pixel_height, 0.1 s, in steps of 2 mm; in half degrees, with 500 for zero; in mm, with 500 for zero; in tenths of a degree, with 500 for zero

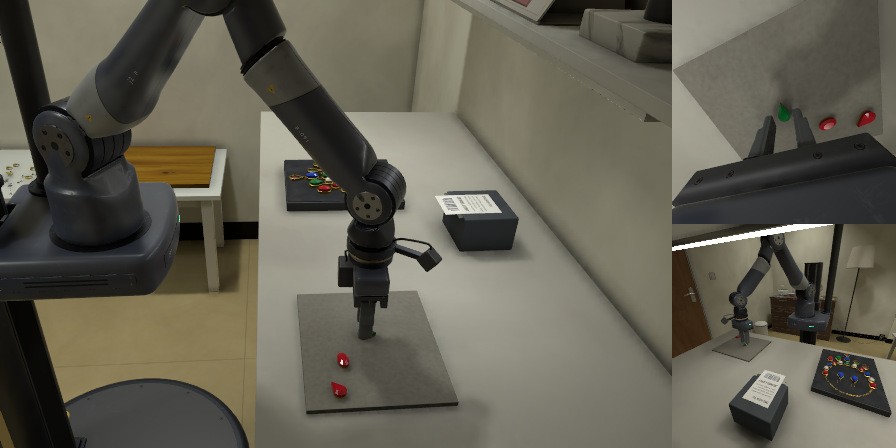R 69 571 664, 0 100 0, 2 0 -100, 27. Base. Camera 1428, 2 51 86, 100 -4 0

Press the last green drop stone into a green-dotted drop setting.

R363325424500500501500 B500500500
